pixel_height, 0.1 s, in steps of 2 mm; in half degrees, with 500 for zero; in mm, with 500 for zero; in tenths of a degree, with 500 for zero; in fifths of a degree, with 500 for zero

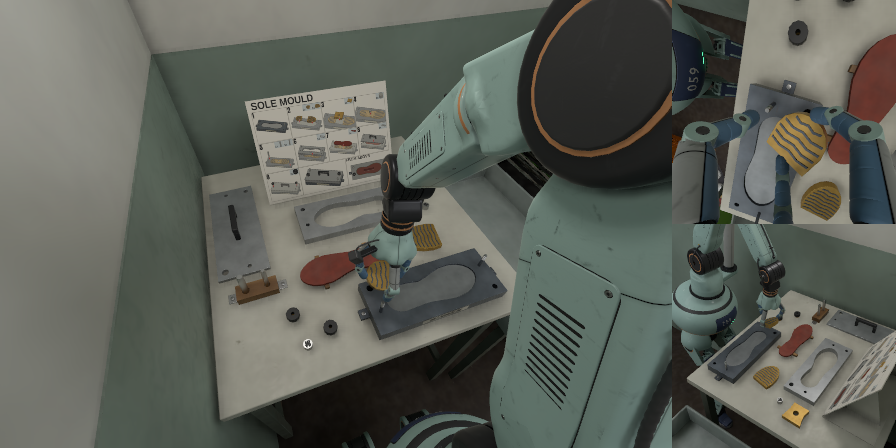R 102 566 321, -5 98 -19, -7 19 98, 68, tips 0 -40 147, 38 20 147, -38 20 147. Base. Head -19 50. Camera 1526, 0 76 65, 100 0 0

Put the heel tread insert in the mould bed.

R400286471469478486485t500500500i473497493m527496493
